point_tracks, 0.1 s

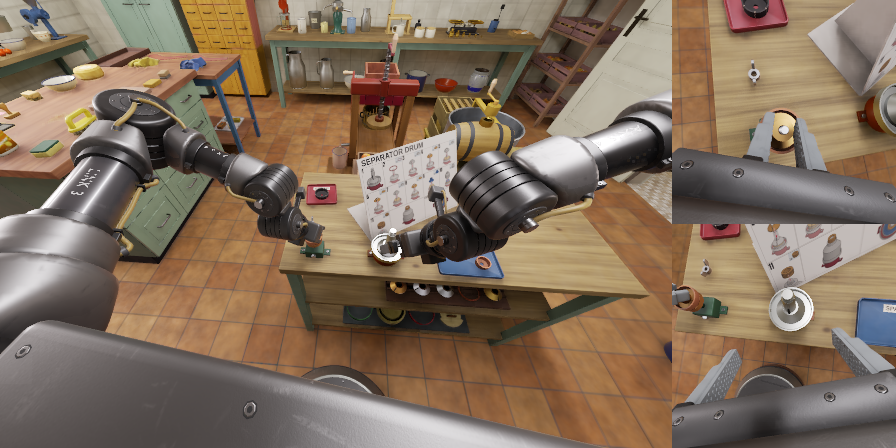R 171 48 534, -12 17 98, 97 -18 15, 110. L -69 21 673, 22 12 97, 92 31 -25, 24. Base. Camera 646, 0 -63 -77
0: (434.3, 237.9, 0.416)
1: (380.9, 248.6, 0.524)
2: (431.4, 238.0, 0.543)
10: (296.4, 225.7, 0.557)
11: (318.7, 232.4, 0.667)
12: (305.6, 227.8, 0.679)
base: (0.000, 0.000, 0.000)

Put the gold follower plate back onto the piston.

10: (296.5, 225.6, 0.557)
11: (320.6, 233.1, 0.666)
12: (303.7, 227.0, 0.680)
